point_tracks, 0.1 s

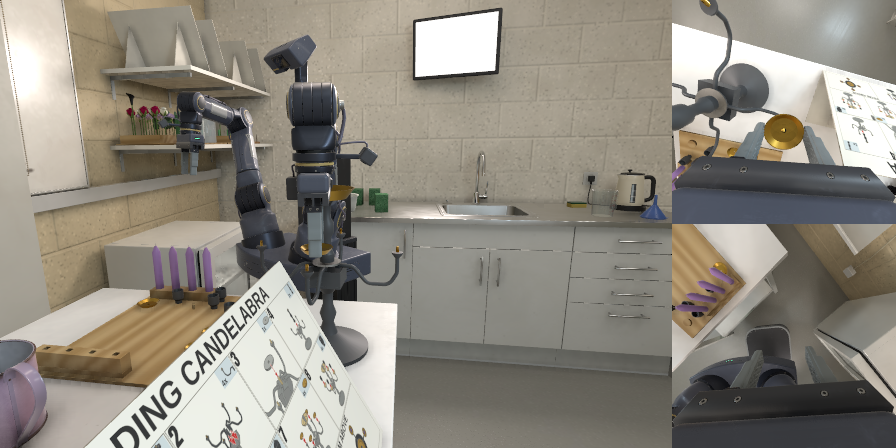R -491 -176 1314, -8 99 12, -69 -14 71, 60. L -33 34 657, 1 98 20, -1 20 -98, 54. Base. Camera 1330, -1 -98 -20
0: (189.2, 133.6, 1.300)
1: (193.1, 170.7, 1.286)
2: (183.0, 169.6, 1.342)
10: (313.7, 171.2, 0.633)
11: (314.1, 249.5, 0.621)
12: (316.7, 238.1, 0.694)
base: (0.000, 0.000, 0.000)

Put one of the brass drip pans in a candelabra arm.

0: (189.1, 133.6, 1.300)
1: (193.1, 170.7, 1.286)
2: (183.0, 169.6, 1.342)
10: (310.6, 172.5, 0.633)
11: (311.2, 250.0, 0.626)
12: (313.7, 239.9, 0.689)
